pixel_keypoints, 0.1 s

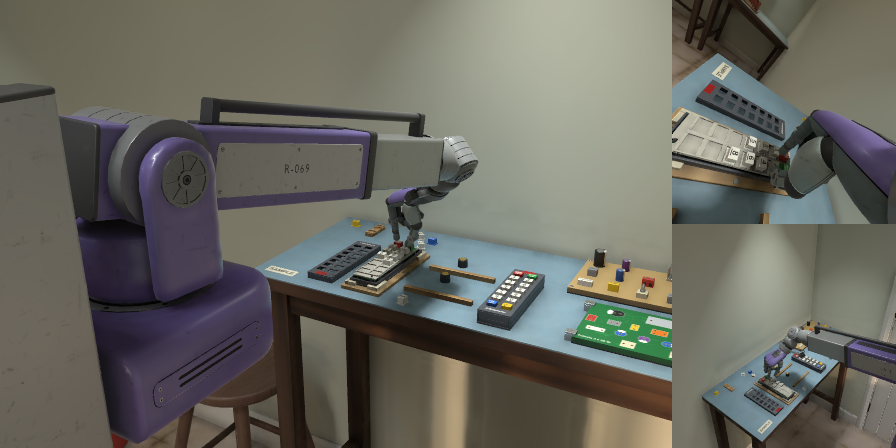R 133 28 1382, 2 88 47, -61 -36 71, 6, tips 15 30 122, 15 65 123, 6 36 87, -9 32 78, -18 32 70. Base. Camera 559, -3 -94 -34

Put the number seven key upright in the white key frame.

R576423545580509534574501540t500500500i500501500m500500500r500500499l500500501 B500500500
